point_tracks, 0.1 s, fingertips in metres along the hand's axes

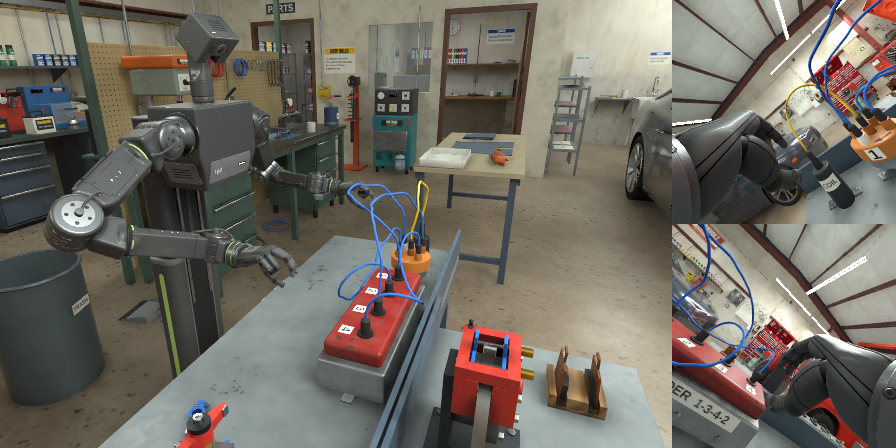R -113 121 963, 68 73 -8, 59 -61 -53, 37, tips 13 15 104, 20 64 105, 5 64 105, -8 34 56, -18 32 50. L 110 -72 1452, 69 72 -2, -64 63 45, 21, tips 13 -16 104, 13 -63 105, 6 -36 62, -8 -34 55, -18 -33 50. Base. Camera 647, -2 -94 -35
0: (250.8, 237.6, 0.972)
1: (279.2, 282.8, 0.978)
2: (292.4, 269.3, 0.948)
3 thumb: (0.013, 0.015, 0.104)
4 index: (0.020, 0.064, 0.105)
5 middle: (0.005, 0.064, 0.105)
6 ring: (-0.008, 0.034, 0.056)
7 little: (-0.018, 0.032, 0.050)
10: (342.8, 176.9, 1.454)
11: (363.0, 205.7, 1.461)
12: (370.9, 198.1, 1.443)
13 thumb: (0.013, -0.016, 0.104)
14 index: (0.013, -0.063, 0.105)
15 middle: (0.006, -0.036, 0.062)
16 ring: (-0.008, -0.034, 0.055)
17 little: (-0.018, -0.033, 0.050)
base: (0.000, 0.000, 0.000)

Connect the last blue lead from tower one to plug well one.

0: (250.8, 237.6, 0.972)
1: (279.2, 282.8, 0.978)
2: (292.5, 269.3, 0.948)
3 thumb: (0.013, 0.014, 0.104)
7 little: (-0.018, 0.033, 0.049)
10: (342.2, 177.3, 1.458)
11: (363.1, 205.5, 1.465)
12: (370.7, 197.8, 1.446)
13 thumb: (0.012, -0.016, 0.104)
14 index: (0.012, -0.063, 0.105)
15 middle: (0.006, -0.036, 0.063)
16 ring: (-0.008, -0.034, 0.056)
